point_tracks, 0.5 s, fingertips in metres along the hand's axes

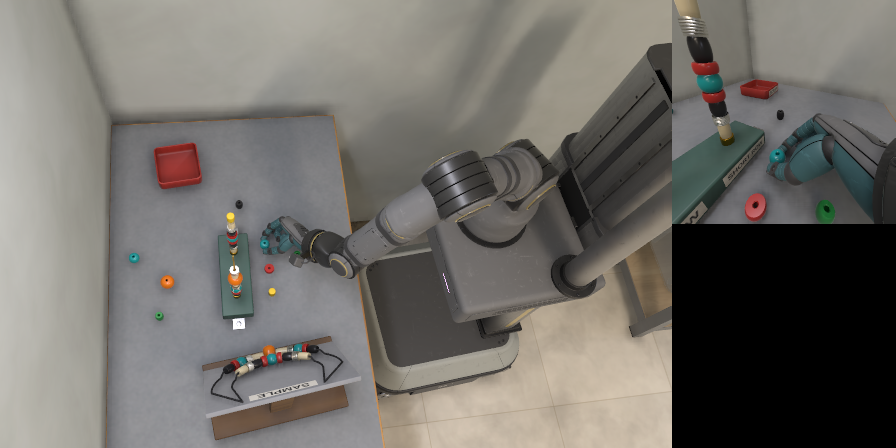R -143 41 1277, -73 41 54, -22 -90 38, 7, tips 13 26 104, 13 53 105, 5 37 53. Base. Camera 1959, 11 -42 -90
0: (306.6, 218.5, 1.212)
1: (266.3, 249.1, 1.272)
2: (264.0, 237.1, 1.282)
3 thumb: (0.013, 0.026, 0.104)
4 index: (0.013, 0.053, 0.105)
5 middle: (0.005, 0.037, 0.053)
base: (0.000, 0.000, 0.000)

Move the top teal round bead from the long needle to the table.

0: (306.6, 218.5, 1.211)
1: (266.5, 250.1, 1.270)
2: (263.8, 236.0, 1.283)
3 thumb: (0.013, 0.023, 0.105)
4 index: (0.013, 0.056, 0.105)
5 middle: (0.005, 0.038, 0.053)
